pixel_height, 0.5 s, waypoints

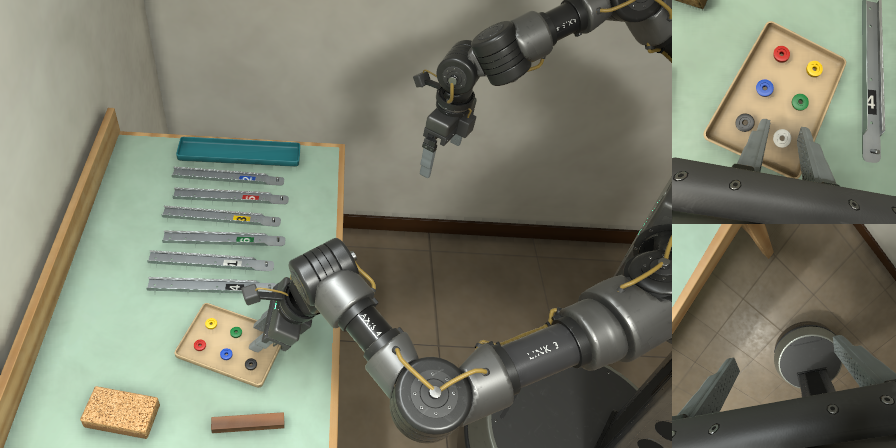R 257 878 955, 0 100 0, 60 0 80, 110. L -84 1019 614, -50 87 6, 11 0 99, 33. Camera 1050, 4 75 65, 100 -5 0

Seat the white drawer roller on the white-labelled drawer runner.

R441153173 L260337020500500500500
